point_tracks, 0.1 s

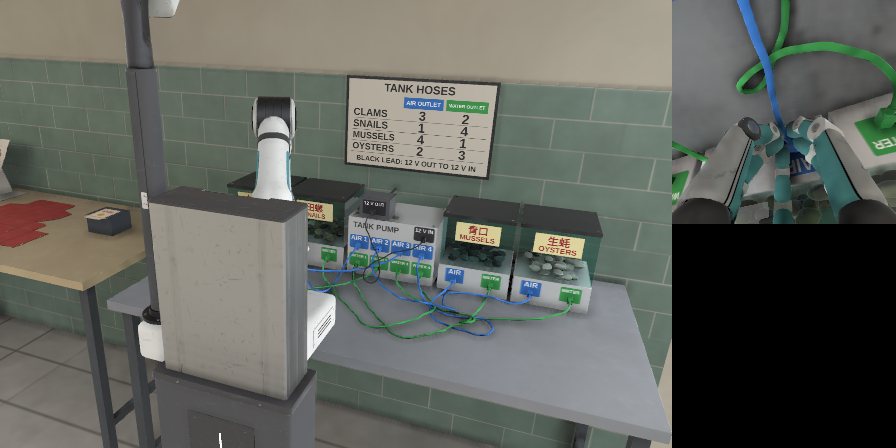R -136 105 1782, 14 71 69, 5 -71 71, 19, tips 0 -13 146, 15 -4 146, 12 15 148, -13 15 146, -8 -2 143. Base. Camera 751, 2 -94 -34
0: (287.9, 229.2, 1.698)
1: (294.3, 258.3, 1.768)
2: (295.6, 249.7, 1.795)
3: (0.000, -0.013, 0.146)
4: (0.015, -0.004, 0.146)
5: (0.012, 0.015, 0.148)
6: (-0.013, 0.015, 0.146)
7: (-0.008, -0.002, 0.143)
base: (0.000, 0.000, 0.000)

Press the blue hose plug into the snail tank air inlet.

0: (288.0, 229.0, 1.700)
1: (294.7, 256.4, 1.775)
2: (295.4, 251.3, 1.792)
3: (0.000, -0.009, 0.144)
4: (0.007, -0.002, 0.142)
5: (0.004, 0.006, 0.143)
6: (-0.007, 0.011, 0.142)
7: (-0.006, -0.002, 0.142)
